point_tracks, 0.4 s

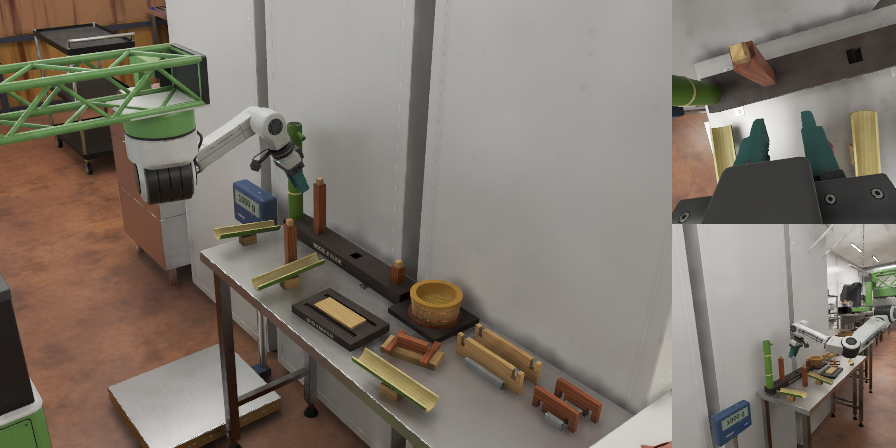R -105 -114 2055, 35 71 61, 53 38 -75, 35. Camera 1048, 1 -90 -45
0: (282.7, 152.2, 1.982)
1: (294.3, 180.8, 2.075)
2: (303.7, 187.3, 2.034)

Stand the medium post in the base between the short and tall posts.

0: (261.2, 171.6, 1.936)
1: (274.7, 201.1, 2.026)
2: (282.4, 208.3, 1.982)
